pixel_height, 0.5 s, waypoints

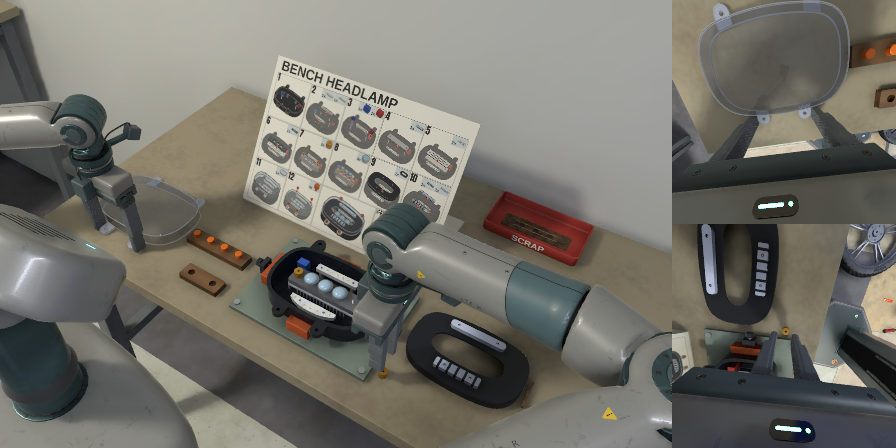R 87 788 520, 0 100 0, -54 0 -84, 26. L -408 826 813, 1 100 0, 84 -1 -54, 98. Camera 840, 1 70 72, 100 -2 0

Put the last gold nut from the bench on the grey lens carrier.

R382369014500500500500 L118232015500500500490
